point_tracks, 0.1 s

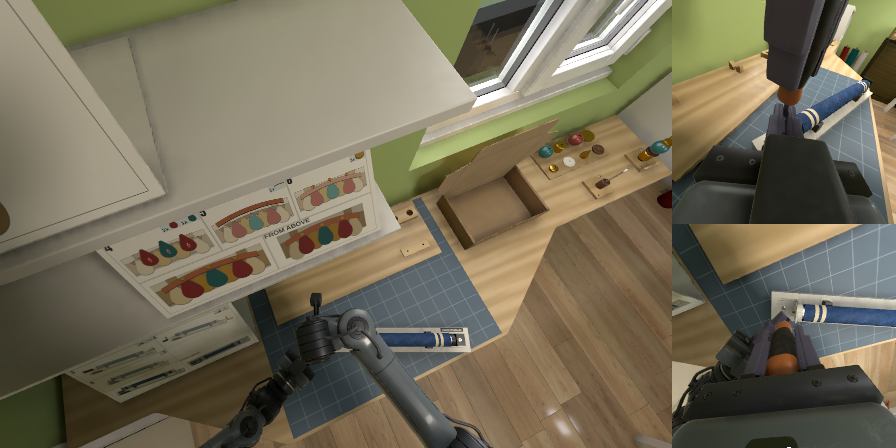R -40 300 760, 0 36 93, 97 -23 9, 31. L -42 327 824, 66 -60 45, 74 63 -24, 5. Base. Head 0 69. Camera 989, 0 -36 -93
0: (317.0, 339.5, 0.648)
1: (310.0, 341.8, 0.757)
2: (329.2, 336.6, 0.762)
10: (288.8, 375.4, 0.770)
11: (323.4, 343.0, 0.821)
12: (316.9, 336.4, 0.827)
base: (0.000, 0.000, 0.000)
head: (0.001, 1.200)

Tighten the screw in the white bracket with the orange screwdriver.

0: (317.1, 339.5, 0.649)
1: (310.9, 337.9, 0.762)
2: (328.4, 340.5, 0.760)
10: (288.9, 375.5, 0.770)
11: (323.7, 343.1, 0.821)
12: (316.6, 336.1, 0.827)
head: (-0.001, 1.199)
